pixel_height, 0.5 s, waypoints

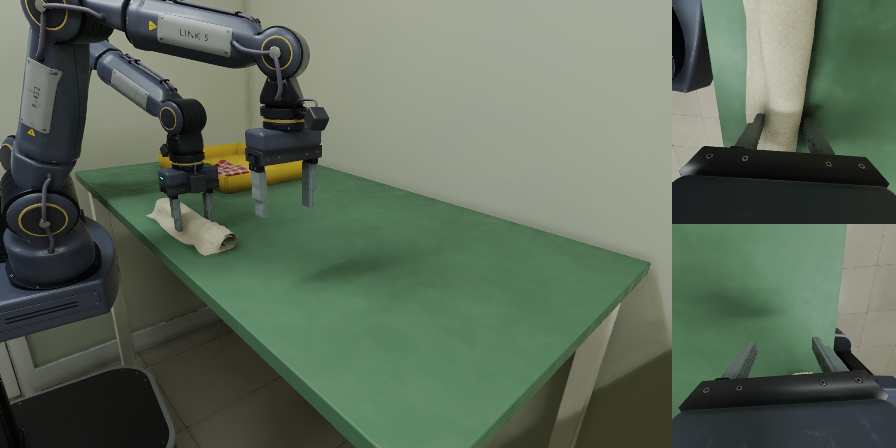R -75 209 625, 0 100 0, -75 0 -67, 80. L -301 325 835, 0 100 0, 75 0 66, 56. Base. Camera 340, 1 36 93, 100 -3 0

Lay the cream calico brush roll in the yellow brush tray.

R285203132 L193221016500500500462 B500500500
